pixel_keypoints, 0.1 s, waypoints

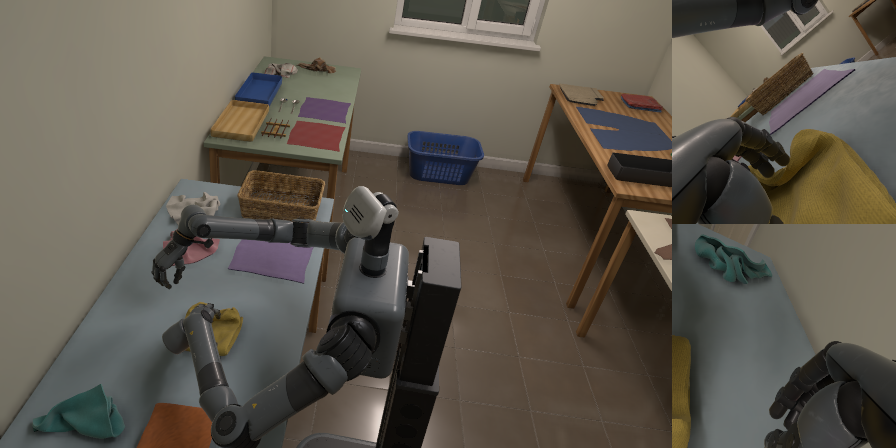R -519 183 1723, -8 82 57, -75 33 -57, 10, tips 17 34 123, 25 61 125, 6 60 125, -14 60 121. L -388 325 1676, -2 54 84, -18 82 -54, 79, tips 16 1 123, 28 -95 125, 6 -95 124, -17 -95 121. Base. Camera 2098, 9 -82 -57

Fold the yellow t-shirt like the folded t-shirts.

R332540500342581501330588498t500499500i500500500m500501500r500500500 L367631500370674503379634499t501498500i500500500m500500500r501501500 B501500500
